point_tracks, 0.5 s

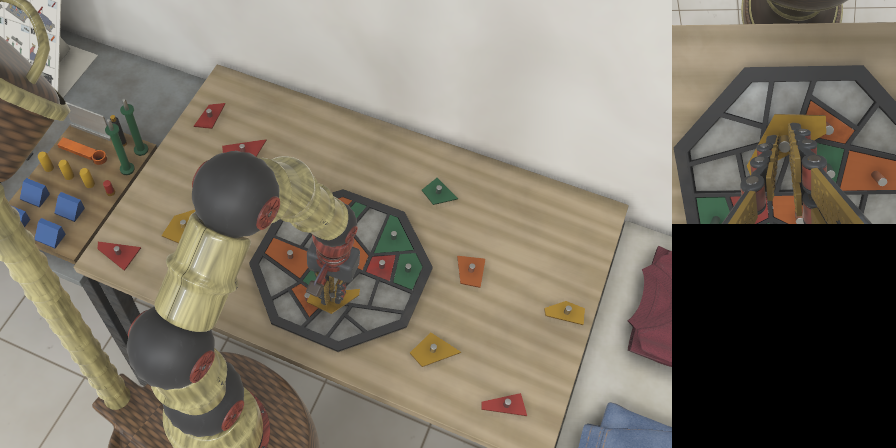R -6 143 1646, -1 52 85, -92 -33 20, 10. Base. Camera 1550, -1 -53 -85
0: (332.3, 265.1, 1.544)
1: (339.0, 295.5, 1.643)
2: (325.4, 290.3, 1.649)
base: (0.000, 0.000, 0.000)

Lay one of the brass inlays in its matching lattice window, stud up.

0: (374.8, 277.6, 1.542)
1: (376.9, 307.7, 1.641)
2: (369.1, 302.3, 1.647)
